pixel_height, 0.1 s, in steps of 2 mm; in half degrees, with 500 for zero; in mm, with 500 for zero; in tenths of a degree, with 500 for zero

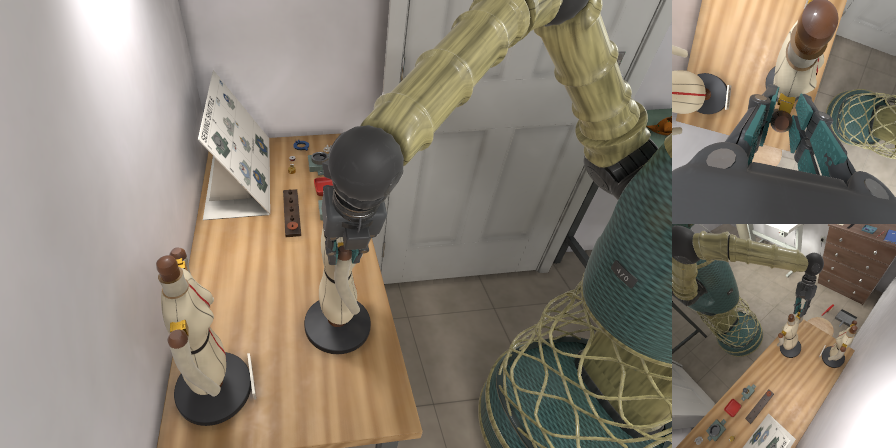R 13 503 502, -10 93 35, 99 5 14, 25. Base. Camera 1614, 0 67 74, 100 0 0

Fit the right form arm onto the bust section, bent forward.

R343246554500500500491 B500500500
